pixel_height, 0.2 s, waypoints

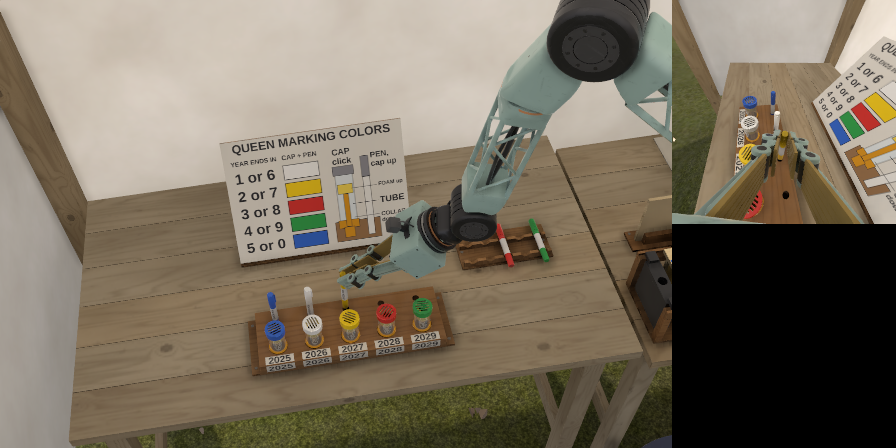R -51 1374 989, -70 70 10, 15 0 99, 13. Base. Camera 1540, -5 77 64, 100 6 0

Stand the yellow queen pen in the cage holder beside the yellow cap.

R350276160500500500494 B500500500
